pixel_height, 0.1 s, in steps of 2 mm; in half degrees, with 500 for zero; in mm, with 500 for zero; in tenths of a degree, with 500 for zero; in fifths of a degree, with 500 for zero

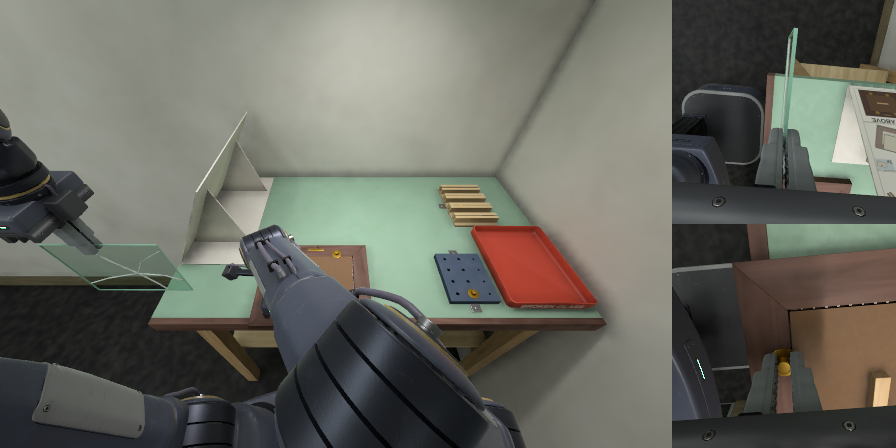R -117 553 260, 0 100 0, -1 0 100, 11. L -433 341 276, 0 100 0, 0 0 100, 2. Base. Head 0 46. Camera 1452, 0 72 70, 100 0 0

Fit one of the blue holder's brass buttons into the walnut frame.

R285309446500500500489 L089245556500500500498 B500500500 E501500
